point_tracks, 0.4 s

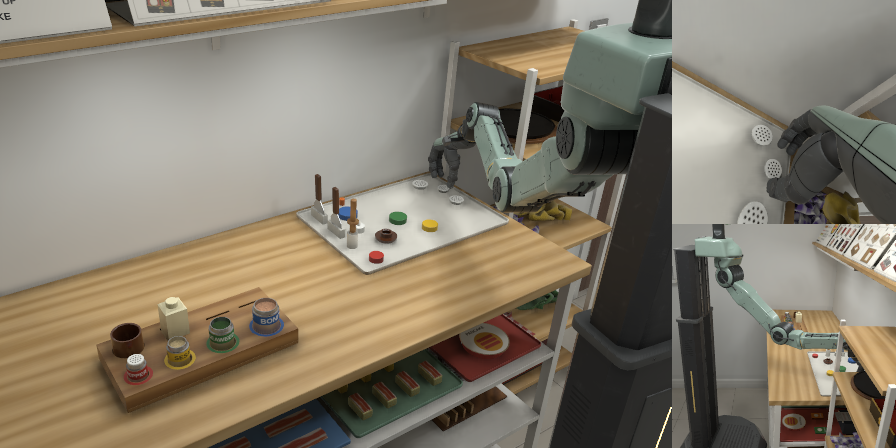R 315 -137 1971, -1 86 51, -38 -48 79, 51, tips 19 21 149, 31 91 150, 8 91 150, -13 49 79. Base. Camera 928, 2 -86 -51
0: (447.1, 138.1, 1.910)
1: (449.3, 181.4, 1.943)
2: (436.9, 171.0, 1.999)
3: (0.019, 0.021, 0.149)
4: (0.031, 0.091, 0.150)
5: (0.008, 0.091, 0.150)
6: (-0.013, 0.049, 0.079)
base: (0.000, 0.000, 0.000)

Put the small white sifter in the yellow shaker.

0: (446.0, 146.8, 1.923)
1: (448.3, 189.6, 1.956)
2: (435.9, 179.0, 2.013)
3: (0.020, 0.020, 0.149)
5: (0.008, 0.090, 0.150)
